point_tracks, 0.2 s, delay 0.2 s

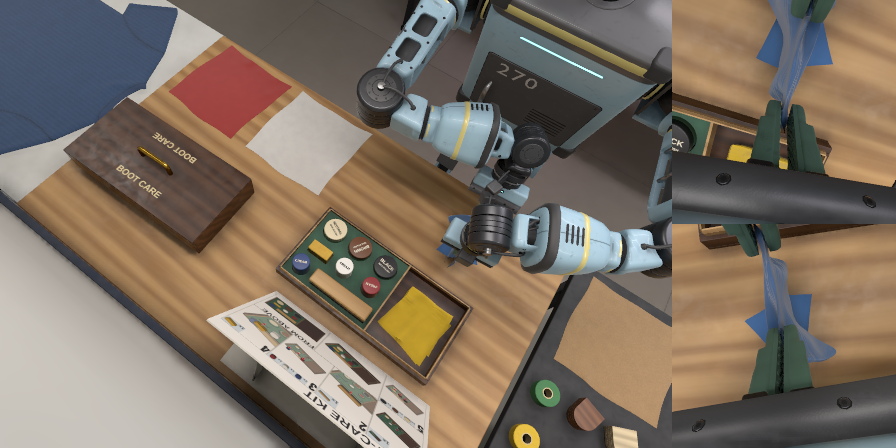R 321 -7 960, -28 71 64, -85 -49 17, 3. L 276 62 926, 5 26 97, 86 48 -17, 8. Base. Camera 969, 6 -42 -91
0: (503.8, 179.3, 0.883)
1: (479.8, 222.5, 0.958)
2: (470.8, 217.7, 0.962)
10: (475.3, 239.2, 0.810)
11: (466.1, 254.3, 0.923)
12: (454.5, 248.1, 0.928)
base: (0.000, 0.000, 0.000)

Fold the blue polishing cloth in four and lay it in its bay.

0: (496.7, 177.1, 0.846)
1: (478.5, 224.2, 0.919)
2: (467.3, 220.9, 0.920)
10: (487.6, 246.3, 0.770)
11: (472.3, 258.8, 0.885)
12: (461.0, 255.7, 0.887)
